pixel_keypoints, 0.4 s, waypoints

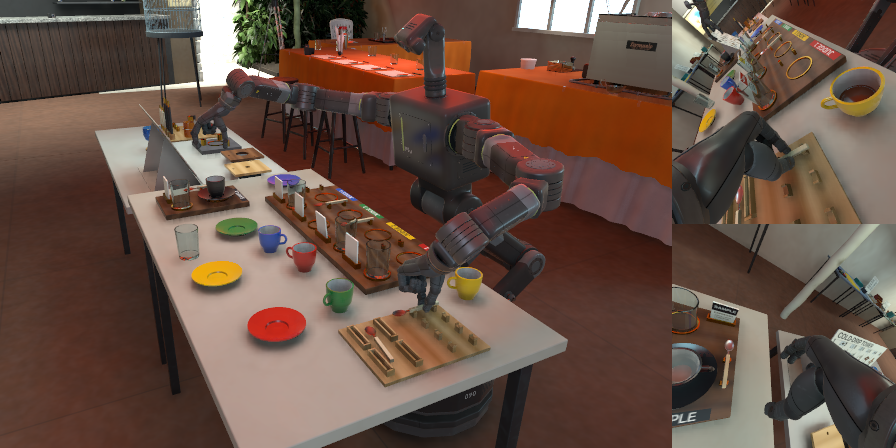R -407 -260 1732, -1 91 41, -100 -2 2, 72, tips 15 3 124, 24 90 125, 6 90 125, -10 40 66, -21 39 59. L 180 163 1095, -1 91 40, 49 36 -80, 0, tips 15 -36 125, 16 -54 126, 6 -43 67, -10 -41 60, -21 -40 54. Base. Camera 622, 1 -91 -40

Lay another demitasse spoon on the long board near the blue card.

R372325500389380500363380500t500500500i500500500m500499500r500501500l501500500 L590520493t501491498i501507498m500499499r499499499l500500500 B500500500
